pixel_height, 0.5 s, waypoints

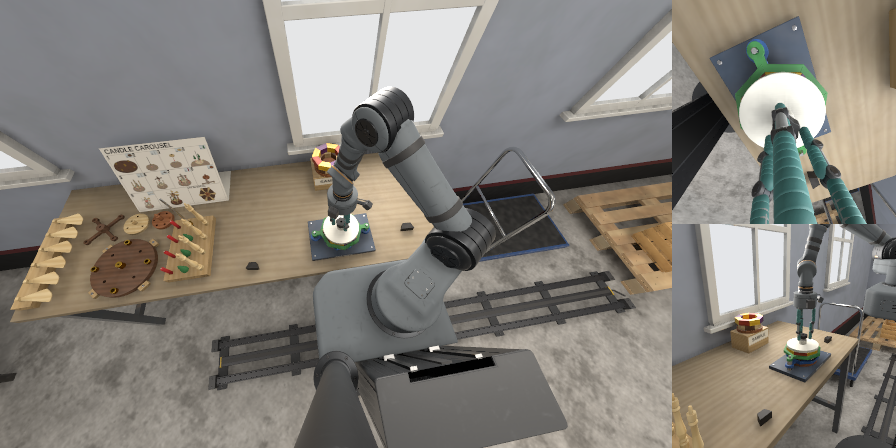R 21 794 421, 0 100 0, -49 0 87, 47. Base. Camera 936, 0 89 46, 100 0 0

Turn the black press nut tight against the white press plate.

R340221142500403500486
